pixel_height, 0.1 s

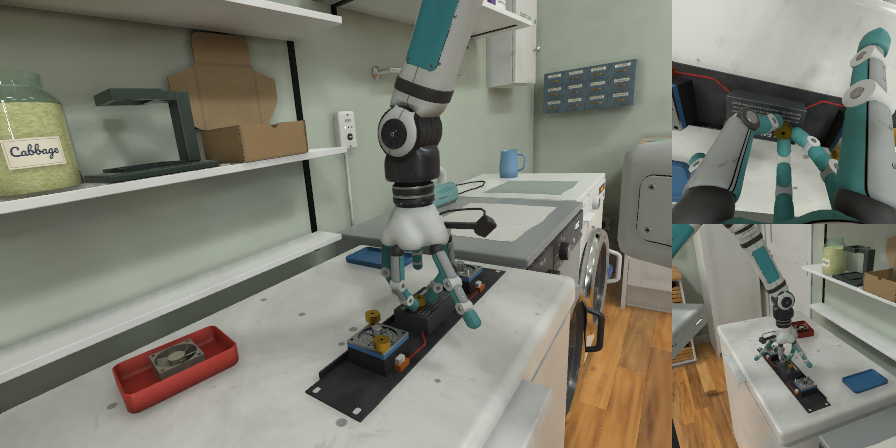R 102 263 537, 0 100 0, -99 0 -12, 17, tips 0 -16 146, 107 -35 134, 9 13 146, -10 14 146, -108 -35 133. Base. Camera 313, -3 24 97, 99 11 0

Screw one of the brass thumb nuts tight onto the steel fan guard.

R418295051500500500484t500512493i495501504m493490494r507491494l506502505 B500500500
